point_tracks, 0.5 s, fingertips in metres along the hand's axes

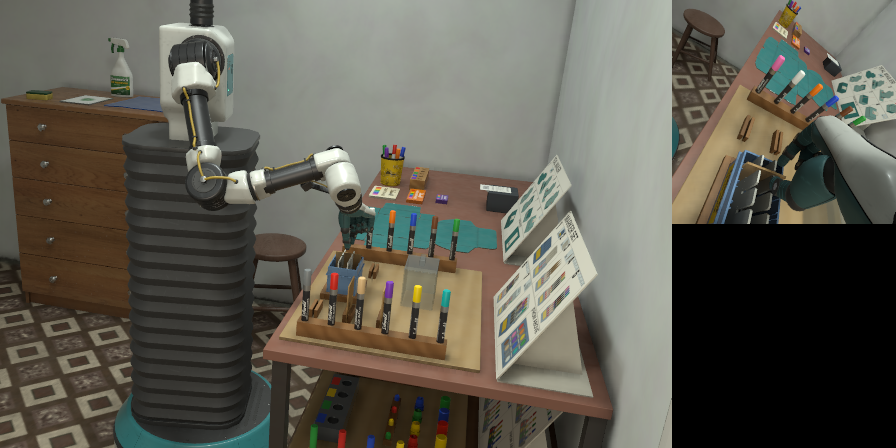R 35 46 1694, -4 91 40, 39 -36 85, 5, tips 15 32 124, 16 62 125, 6 44 72, -10 41 63, -22 40 57. Base. Camera 731, 7 -94 -32
0: (351.5, 196.9, 1.646)
1: (347.0, 242.9, 1.683)
2: (350.8, 239.1, 1.705)
3 thumb: (0.015, 0.032, 0.124)
4 index: (0.016, 0.062, 0.125)
5 middle: (0.006, 0.044, 0.072)
6 ring: (-0.010, 0.041, 0.063)
7 little: (-0.022, 0.040, 0.057)
base: (0.000, 0.000, 0.000)

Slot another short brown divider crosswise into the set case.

0: (350.7, 202.2, 1.610)
1: (345.9, 248.9, 1.649)
2: (352.5, 246.1, 1.665)
3 thumb: (0.015, 0.033, 0.124)
4 index: (0.016, 0.061, 0.125)
5 middle: (0.006, 0.044, 0.074)
6 ring: (-0.010, 0.040, 0.065)
7 little: (-0.022, 0.040, 0.059)
